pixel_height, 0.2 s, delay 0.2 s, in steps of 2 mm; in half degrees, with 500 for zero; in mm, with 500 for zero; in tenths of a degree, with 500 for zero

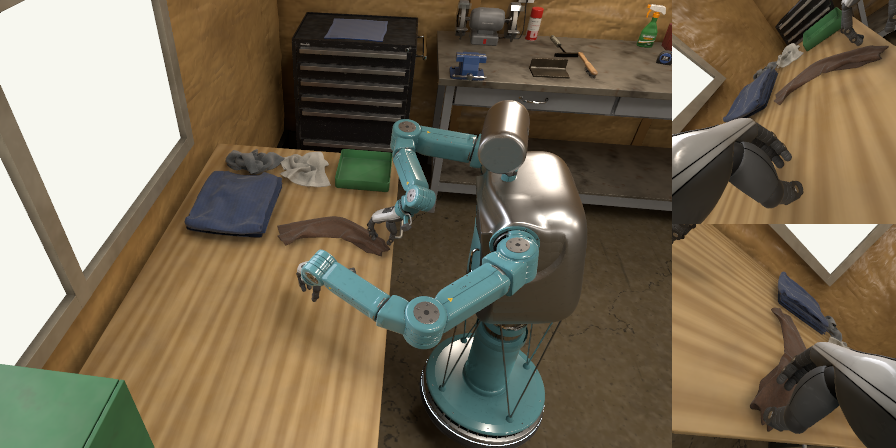R 154 1090 1238, 0 100 0, -85 0 53, 37, tips 15 21 124, 21 72 126, 4 73 126. L -65 1076 993, 0 100 0, 44 0 -90, 31, tips 15 -24 124, 21 -70 125, 4 -70 125. Base. Camera 1979, 0 64 77, 100 -1 0

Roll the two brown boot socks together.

R380236439500516500501t500500500i500501500m500500500 L310291451500500500501t500500500m500501500
